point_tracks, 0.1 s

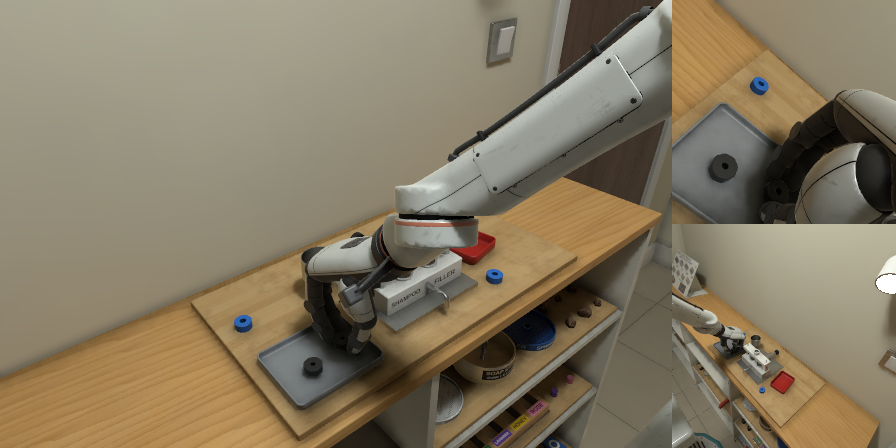R 11 163 761, 4 84 54, -67 -38 64, 22, tips 21 44 177, 34 87 179, 8 87 178, -15 61 80, -31 59 73. Base. Camera 577, -4 -85 -52
0: (339.8, 269.4, 0.696)
1: (352.3, 341.4, 0.748)
2: (333.1, 326.7, 0.775)
3: (0.021, 0.044, 0.177)
4: (0.034, 0.087, 0.179)
5: (0.008, 0.087, 0.178)
6: (-0.015, 0.061, 0.080)
7: (-0.031, 0.059, 0.073)
base: (0.000, 0.000, 0.000)

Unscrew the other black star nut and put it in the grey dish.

0: (339.3, 266.5, 0.692)
1: (356.1, 342.3, 0.739)
2: (328.8, 321.4, 0.776)
3: (0.021, 0.034, 0.177)
4: (0.034, 0.099, 0.178)
5: (0.008, 0.099, 0.178)
6: (-0.015, 0.059, 0.085)
7: (-0.030, 0.057, 0.077)
